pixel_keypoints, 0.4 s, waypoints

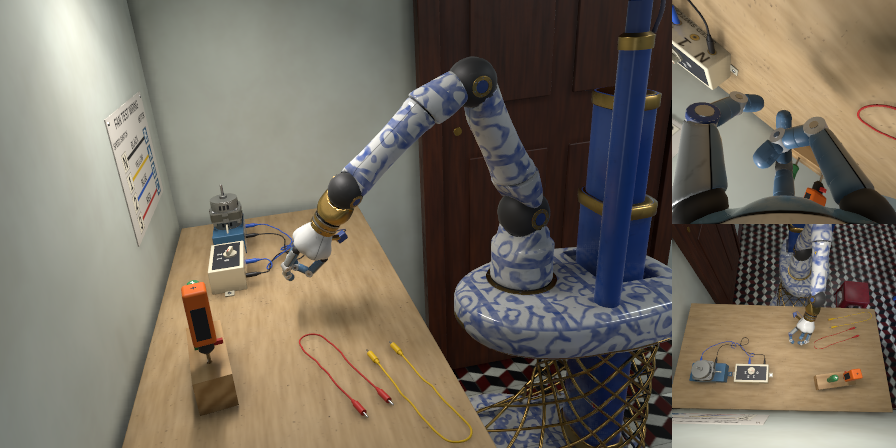R -101 119 1204, -48 74 47, 18 61 -77, 20, tips 0 -34 142, -18 -10 95, 0 0 140. Base. Camera 664, -10 -92 -39

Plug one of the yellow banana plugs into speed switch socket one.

R494528461473588460470603454t500499500i500500501m500500500 B500500500
